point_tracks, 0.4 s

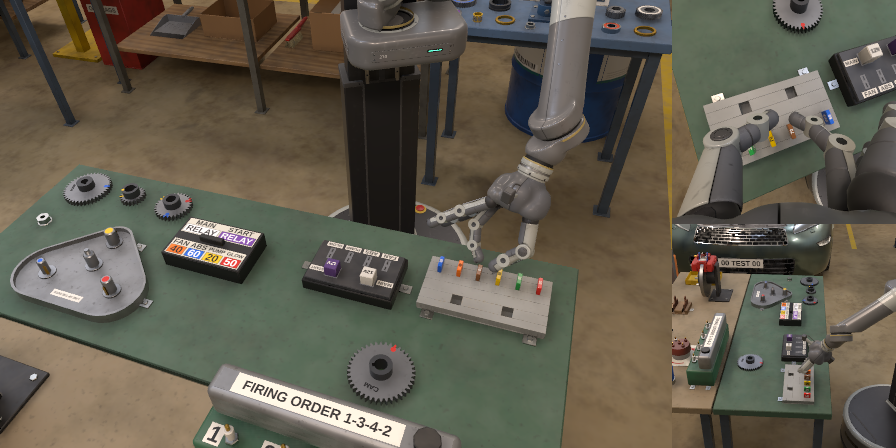R 298 65 1092, -37 88 30, -73 -48 49, 13, tips 0 -19 176, 30 124 157, 0 17 178, -30 124 157. Base. Camera 914, -7 -73 -68
0: (516.4, 201.6, 1.056)
1: (494.8, 260.5, 1.084)
2: (480.3, 252.0, 1.101)
3: (0.000, -0.019, 0.176)
4: (0.030, 0.124, 0.157)
5: (0.000, 0.017, 0.178)
6: (-0.030, 0.124, 0.157)
base: (0.000, 0.000, 0.000)

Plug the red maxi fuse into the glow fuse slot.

0: (554.3, 200.7, 1.058)
1: (544.4, 263.0, 1.076)
2: (527.0, 257.9, 1.086)
3: (0.000, -0.019, 0.175)
6: (-0.030, 0.125, 0.157)
